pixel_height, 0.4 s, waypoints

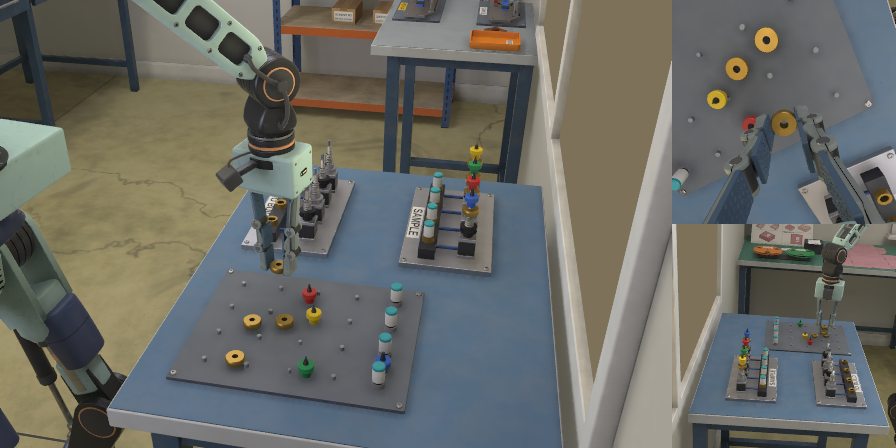R -84 607 924, 1 100 0, -91 1 42, 25. Base. Camera 673, 0 51 86, 100 0 0

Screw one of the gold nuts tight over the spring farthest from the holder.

R290196124499424500490 B500500500
